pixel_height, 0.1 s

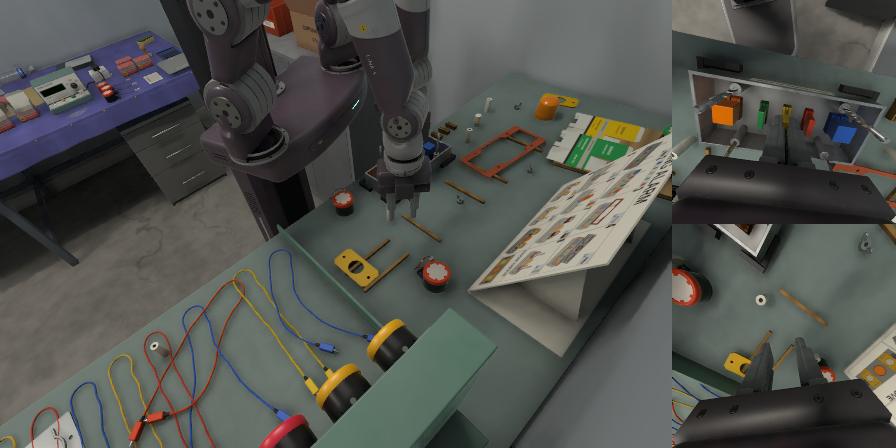R 72 517 469, 0 100 0, 100 0 -7, 33. L 119 567 698, 0 100 0, 76 0 65, 7. Base. Camera 618, -10 75 65, 99 13 0

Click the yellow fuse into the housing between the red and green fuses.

R401209101 L408158044500500500493 B500500500
